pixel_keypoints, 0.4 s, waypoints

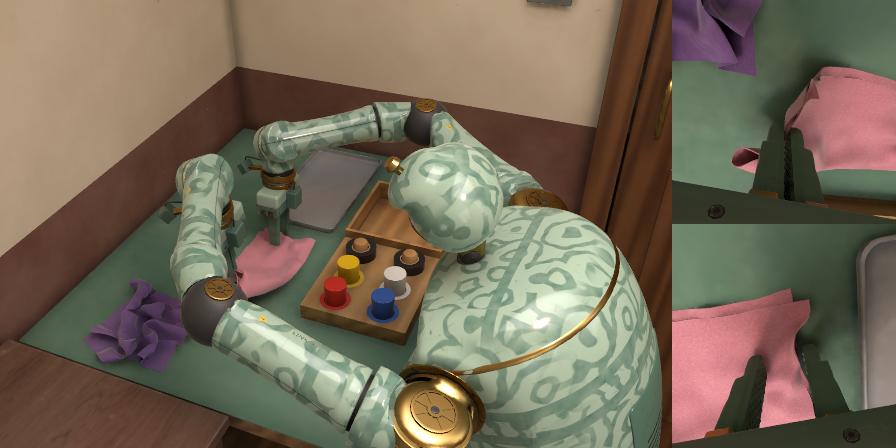R -117 22 1553, -2 85 52, 36 -48 80, 32. L -194 79 1361, 9 72 69, 36 -67 65, 3. Base. Camera 955, -3 -80 -59

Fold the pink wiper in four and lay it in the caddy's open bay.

R442443503 L380492500397556501389572499 B500500500
